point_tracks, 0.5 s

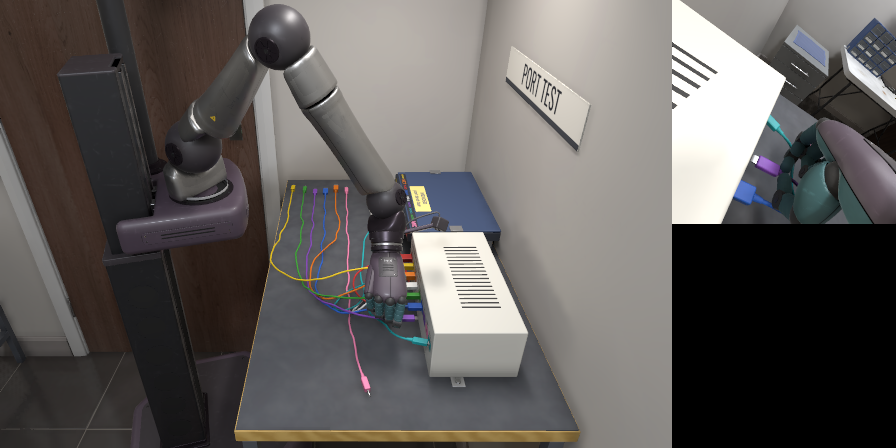R 113 189 950, 5 87 49, -7 49 -87, 0, tips 17 38 106, 19 52 108, 6 45 63, -10 43 56, -22 42 51. Base. Camera 710, -1 -85 -52
0: (394.5, 270.0, 0.891)
1: (393.6, 317.9, 0.958)
2: (393.9, 324.8, 0.941)
3: (0.017, 0.038, 0.106)
4: (0.019, 0.052, 0.108)
5: (0.006, 0.045, 0.063)
6: (-0.010, 0.043, 0.056)
7: (-0.022, 0.042, 0.051)
base: (0.000, 0.000, 0.000)

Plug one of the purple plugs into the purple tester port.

0: (401.9, 269.8, 0.893)
1: (401.8, 318.3, 0.959)
2: (402.2, 325.1, 0.941)
3: (0.019, 0.050, 0.099)
4: (0.022, 0.041, 0.100)
6: (-0.011, 0.043, 0.056)
